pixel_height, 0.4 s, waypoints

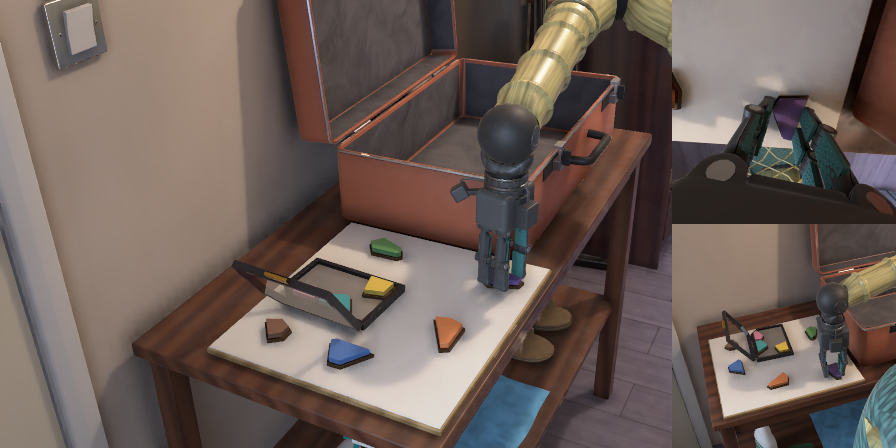R 213 708 1101, -1 100 0, 69 0 72, 35. Camera 748, -3 48 87, 100 7 0

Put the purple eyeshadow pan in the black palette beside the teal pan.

R494259062500511500495
